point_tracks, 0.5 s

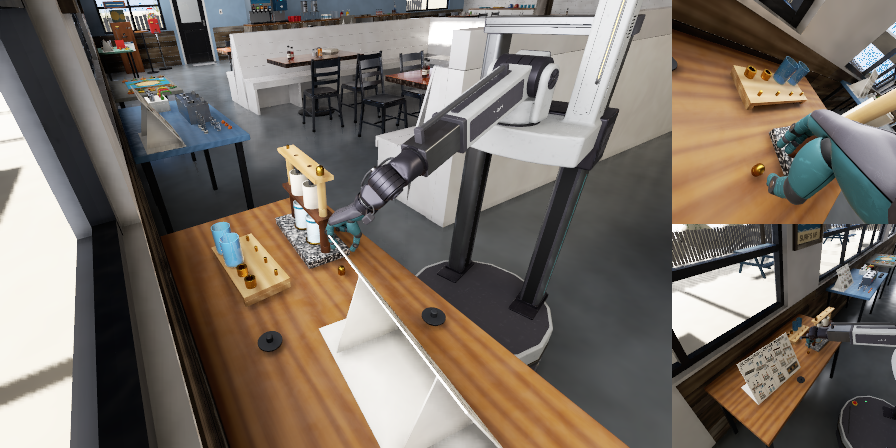R 20 59 987, 4 84 54, -92 -18 35, 38, tips 15 21 122, 23 74 123, 7 74 123, -8 31 78, -18 32 70. Base. Camera 683, -4 -85 -53
0: (340.8, 206.6, 0.922)
1: (352.2, 246.4, 0.977)
2: (332.6, 242.2, 0.997)
3: (0.015, 0.021, 0.122)
4: (0.023, 0.074, 0.123)
5: (0.007, 0.074, 0.123)
6: (-0.008, 0.031, 0.078)
7: (-0.018, 0.032, 0.070)
base: (0.000, 0.000, 0.000)

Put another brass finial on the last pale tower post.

0: (338.6, 221.8, 0.958)
1: (349.6, 259.5, 1.012)
2: (330.9, 255.2, 1.033)
7: (-0.018, 0.033, 0.071)
